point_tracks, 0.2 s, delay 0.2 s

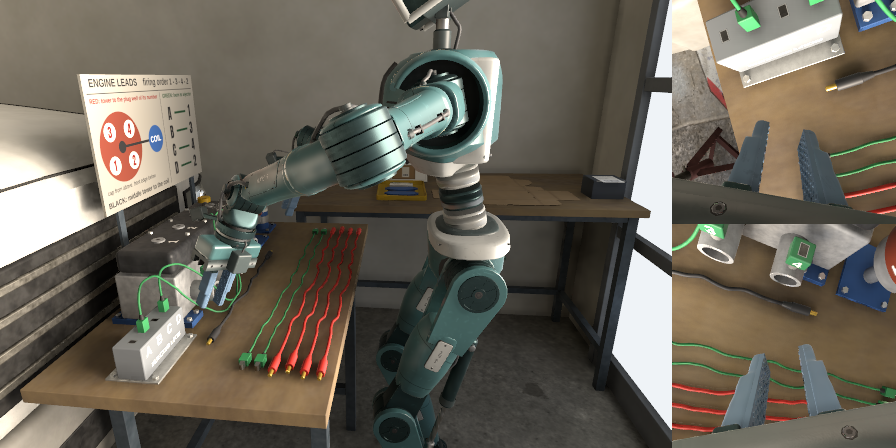R -135 -44 1234, -34 83 45, -35 -56 75, 27. L -227 136 806, -37 90 24, 58 2 81, 27. Base. Camera 512, -2 -95 -31
0: (299.8, 169.2, 1.180)
1: (289.0, 211.6, 1.216)
2: (284.5, 202.7, 1.252)
10: (230.8, 239.0, 0.777)
11: (220.4, 296.2, 0.825)
12: (199.5, 299.1, 0.787)
base: (0.000, 0.000, 0.000)

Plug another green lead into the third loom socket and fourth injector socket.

0: (299.8, 170.7, 1.232)
1: (298.0, 211.1, 1.282)
2: (289.9, 202.8, 1.312)
10: (233.6, 237.0, 0.800)
11: (230.7, 299.3, 0.831)
12: (207.4, 299.4, 0.800)
